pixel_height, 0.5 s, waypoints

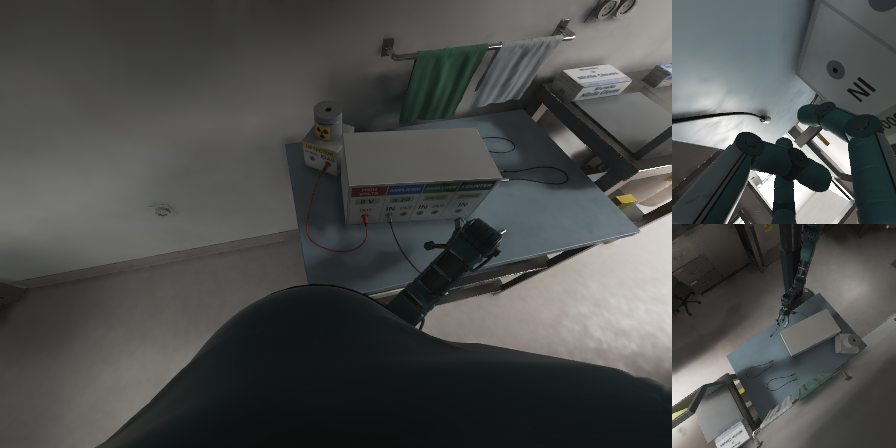R 390 629 347, 55 54 64, 28 -84 47, 34, tips 0 29 107, 20 12 152, -20 12 152. Base. Camera 693, 0 86 51, 100 0 0

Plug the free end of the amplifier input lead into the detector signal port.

R495230049498536514501t500500500i501501501m500500500 B500500500
